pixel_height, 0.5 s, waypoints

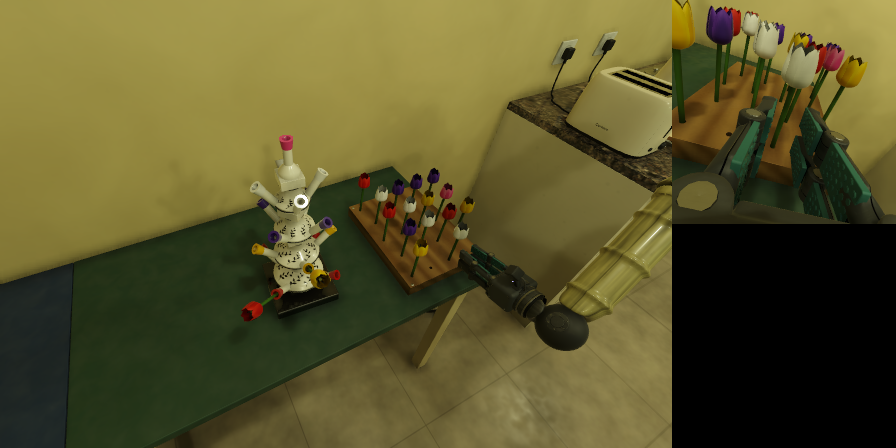R 352 635 496, -44 21 87, 89 -2 45, 26. Base. Camera 706, 2 72 69, 100 -3 0

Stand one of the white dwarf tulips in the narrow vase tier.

R453245059 B500500500
